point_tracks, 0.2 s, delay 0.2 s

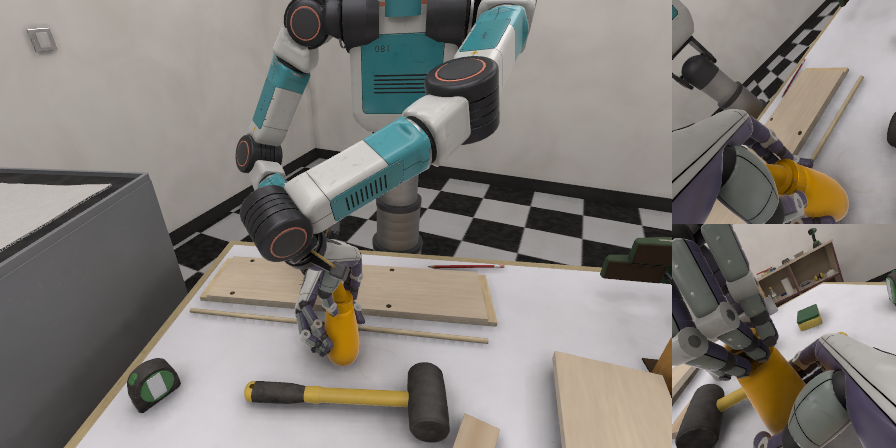R 10 186 665, 66 66 -35, -70 39 -59, 65, tips 15 7 122, 21 86 123, 4 88 123, -12 89 120, -28 89 104. L 11 123 624, 5 86 50, -58 43 -69, 33, tips 16 -22 122, 22 -69 123, 4 -72 122, -13 -64 119, -28 -67 108. Camera 555, -5 -86 -50
0: (297.8, 280.7, 0.707)
1: (357.3, 316.5, 0.690)
2: (323.4, 343.7, 0.640)
3: (0.015, 0.007, 0.122)
4: (0.021, 0.086, 0.123)
5: (0.004, 0.088, 0.123)
6: (-0.012, 0.089, 0.120)
7: (-0.028, 0.089, 0.104)
10: (338.1, 236.3, 0.564)
11: (331.9, 307.6, 0.606)
12: (350.5, 289.1, 0.642)
13: (0.016, -0.022, 0.122)
14: (0.022, -0.069, 0.123)
15: (0.004, -0.072, 0.122)
16: (-0.013, -0.064, 0.119)
17: (-0.028, -0.067, 0.108)

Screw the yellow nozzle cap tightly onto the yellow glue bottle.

0: (297.9, 280.7, 0.707)
1: (355.9, 317.7, 0.688)
2: (325.1, 342.4, 0.642)
3: (0.015, 0.012, 0.122)
4: (0.021, 0.082, 0.123)
6: (-0.012, 0.080, 0.120)
7: (-0.028, 0.085, 0.106)
10: (338.2, 236.3, 0.564)
11: (334.9, 304.8, 0.611)
12: (348.2, 291.5, 0.637)
13: (0.019, -0.049, 0.113)
14: (0.020, -0.053, 0.119)
15: (0.005, -0.058, 0.117)
16: (-0.012, -0.062, 0.118)
